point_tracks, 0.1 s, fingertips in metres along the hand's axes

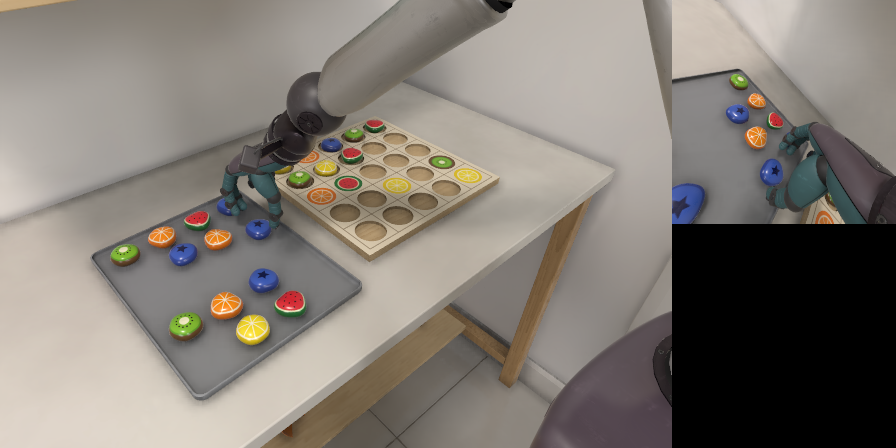R -127 -17 755, 0 78 63, -84 -34 42, 56, tips 15 11 125, 24 82 125, 6 82 125, -10 40 66, -22 39 60. Camera 1256, 0 -78 -62
0: (245.9, 145.3, 0.680)
1: (273.3, 220.5, 0.739)
2: (236.2, 204.5, 0.771)
3 thumb: (0.015, 0.011, 0.125)
4 index: (0.024, 0.082, 0.125)
5 middle: (0.006, 0.082, 0.125)
6 ring: (-0.010, 0.040, 0.066)
7 little: (-0.022, 0.039, 0.060)

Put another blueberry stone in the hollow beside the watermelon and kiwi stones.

0: (247.4, 151.4, 0.686)
1: (274.6, 225.5, 0.745)
2: (237.6, 209.3, 0.778)
7 little: (-0.021, 0.039, 0.059)
